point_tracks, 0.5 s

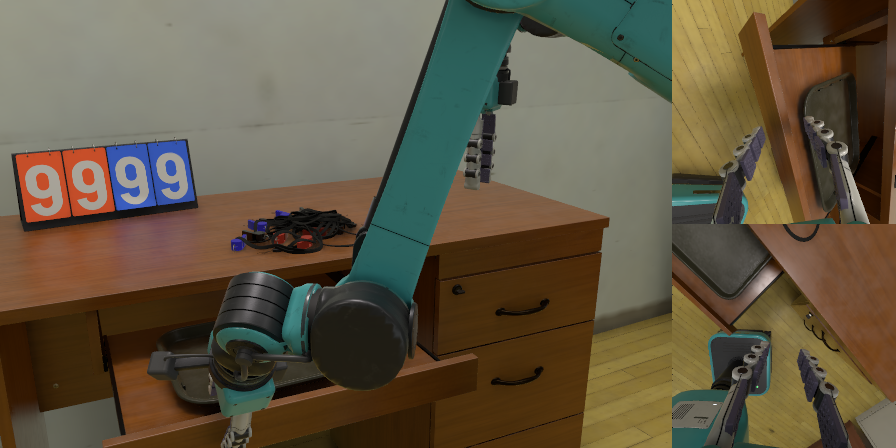R 234 -82 1040, -1 95 31, 52 -26 81, 44. L -135 231 778, -25 57 78, -31 -81 50, 60. Camera 481, -1 -96 -28
0: (483.5, 98.9, 1.003)
1: (470.9, 176.9, 1.014)
2: (484.0, 169.3, 1.066)
10: (237.2, 373.8, 0.684)
11: (217.8, 381.4, 0.797)
12: (232.2, 443.9, 0.758)

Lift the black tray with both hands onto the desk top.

0: (439.8, 148.2, 1.002)
1: (420.5, 223.7, 1.023)
2: (443.9, 215.3, 1.066)
10: (224.5, 329.7, 0.690)
11: (214.4, 348.5, 0.802)
12: (209.1, 395.7, 0.766)
